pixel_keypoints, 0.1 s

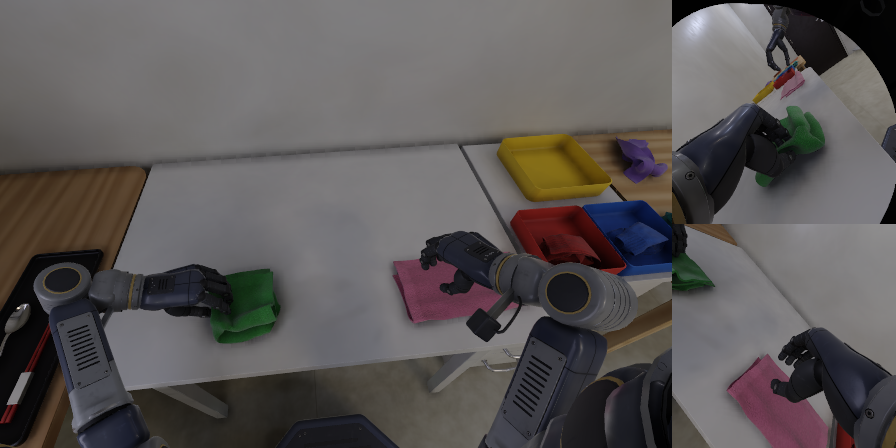R 179 90 559, -11 46 88, -48 -80 36, 32, tips 15 23 124, 21 70 125, 4 70 125, -13 71 122, -27 73 109. L -221 163 606, 46 48 75, -86 44 25, 11, tips 16 -30 123, 21 -56 126, 3 -57 126, -14 -59 123, -30 -62 111. Base. Head -6 52. Camera 1371, 0 -62 -78

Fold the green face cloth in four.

R632534500t500500500i500500501m500500500r500500500l500500500 L330595497370634505398615492t499516501i500477498m500482500r501482499l501486498 B500500500
